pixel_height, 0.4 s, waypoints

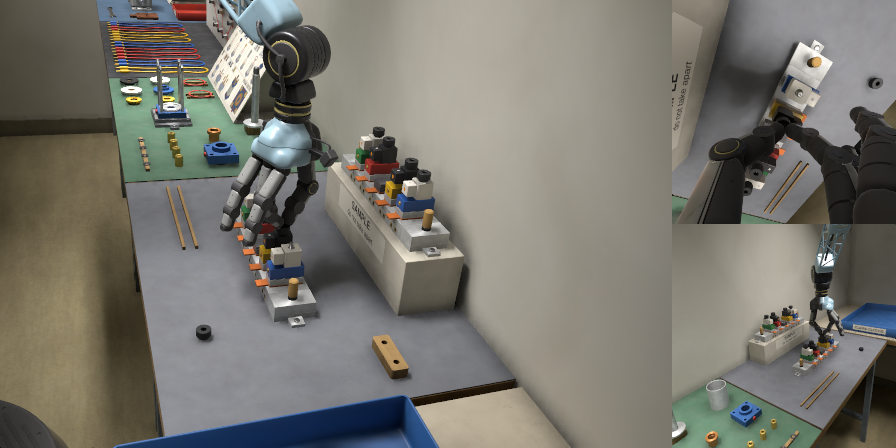R -43 547 1041, -2 100 -2, -73 -3 -68, 0, tips 0 -11 176, 30 95 176, 0 12 178, -30 96 176. Camera 681, 4 47 88, 100 -9 0

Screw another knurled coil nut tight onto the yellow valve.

R282219122500546501500t500524487i500501500m500462477r500500500
